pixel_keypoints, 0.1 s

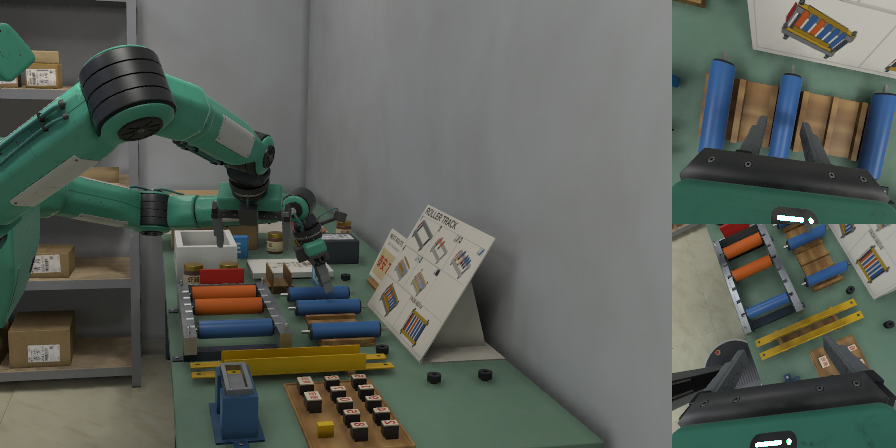R -153 31 1522, -2 74 67, 100 4 -1, 110. L -25 146 1997, 30 92 25, 23 19 -96, 48. Base. Camera 600, 3 -98 -19

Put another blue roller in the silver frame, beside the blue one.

R414449500 L474537502492610501487599501 B500500500
